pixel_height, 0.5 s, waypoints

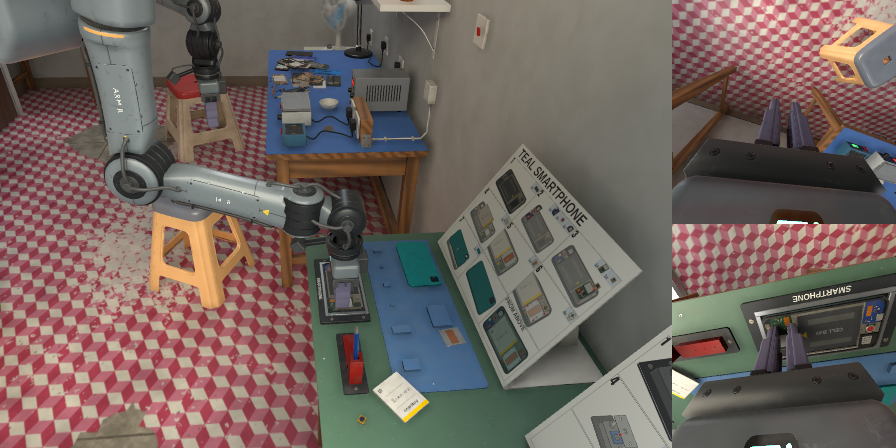R 31 697 722, 0 100 0, -10 0 99, 13. L -325 555 1260, 0 100 -1, -31 0 95, 15. Base. Camera 721, 2 58 82, 100 -3 0

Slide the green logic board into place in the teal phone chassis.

R341298024500499499494 L212120167500502500500 B500500500
